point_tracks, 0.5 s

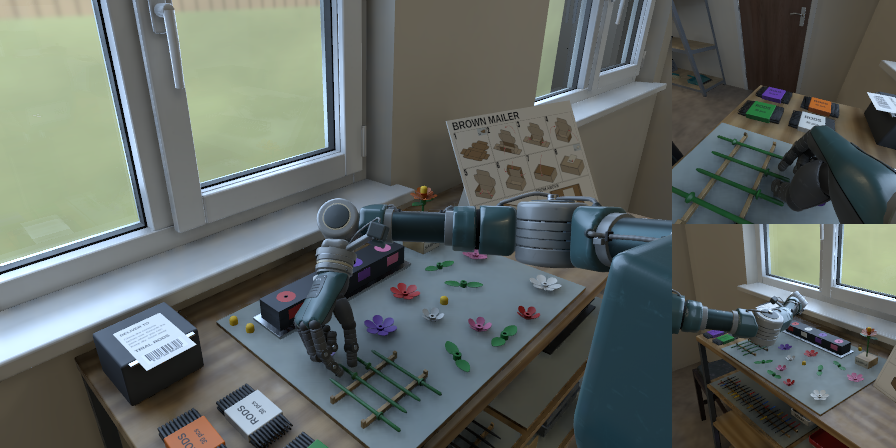R 12 211 731, 36 93 3, -73 31 -61, 4, tips 15 33 124, 15 61 125, 6 44 74, -10 40 66, -21 39 60. Base. Camera 1329, -3 -91 -42
0: (313.9, 288.9, 0.728)
1: (348.6, 358.6, 0.739)
2: (337.1, 366.3, 0.724)
3: (0.015, 0.033, 0.124)
4: (0.015, 0.061, 0.125)
5: (0.006, 0.044, 0.074)
6: (-0.010, 0.040, 0.066)
7: (-0.021, 0.039, 0.060)
base: (0.000, 0.000, 0.000)

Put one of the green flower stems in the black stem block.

0: (314.5, 291.2, 0.729)
1: (349.2, 360.6, 0.741)
2: (337.5, 368.6, 0.725)
3: (0.014, 0.032, 0.125)
4: (0.015, 0.061, 0.126)
5: (0.006, 0.043, 0.074)
